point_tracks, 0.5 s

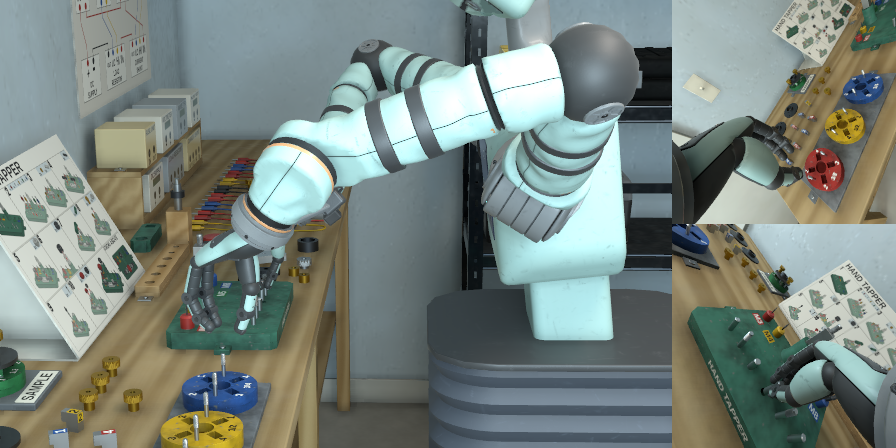R -120 95 1824, -4 97 24, -96 3 -28, 2, tips 13 31 105, 20 44 105, 5 47 105. L -116 103 1181, 1 97 26, 91 9 -39, 19, tips 13 -23 105, 20 -55 105, 5 -55 105. Base. Camera 617, -1 -97 -26
0: (263.2, 209.5, 1.795)
1: (267.9, 280.9, 1.827)
2: (254.6, 281.5, 1.821)
3: (0.013, 0.031, 0.105)
4: (0.020, 0.044, 0.105)
5: (0.005, 0.047, 0.105)
10: (220.8, 209.9, 1.150)
11: (241.5, 322.7, 1.173)
12: (208.8, 317.9, 1.188)
13: (0.013, -0.023, 0.105)
14: (0.020, -0.055, 0.105)
15: (0.005, -0.055, 0.105)
base: (0.000, 0.000, 0.000)

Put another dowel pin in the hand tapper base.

0: (264.1, 213.9, 1.796)
1: (267.8, 285.1, 1.829)
2: (255.8, 285.6, 1.823)
3: (0.013, 0.035, 0.104)
4: (0.019, 0.042, 0.105)
5: (0.006, 0.045, 0.105)
10: (220.8, 209.9, 1.150)
11: (241.4, 322.7, 1.173)
12: (208.7, 317.9, 1.188)
15: (0.005, -0.056, 0.105)
